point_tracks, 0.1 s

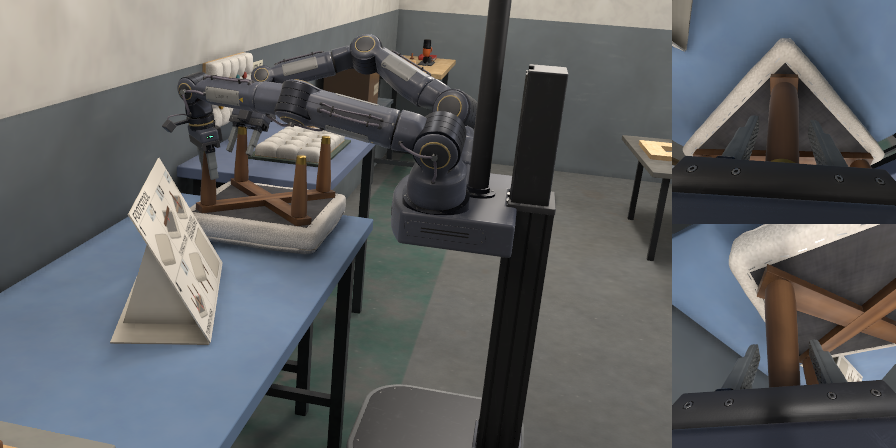R -279 -216 2281, -30 94 -18, 88 20 -43, 58. L -332 -139 2063, 10 91 40, -46 -31 83, 58. Base. Camera 734, 6 -95 -32
0: (252.0, 110.7, 2.303)
1: (227.9, 146.4, 2.297)
2: (250.1, 150.5, 2.264)
10: (201.0, 126.1, 2.016)
11: (203.9, 166.3, 2.096)
12: (213.5, 173.9, 2.031)
base: (0.000, 0.000, 0.000)

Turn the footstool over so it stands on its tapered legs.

0: (250.3, 113.1, 2.323)
1: (226.8, 146.7, 2.288)
2: (251.8, 149.9, 2.269)
10: (200.4, 127.3, 2.006)
11: (199.4, 166.4, 2.089)
12: (219.1, 172.7, 2.042)
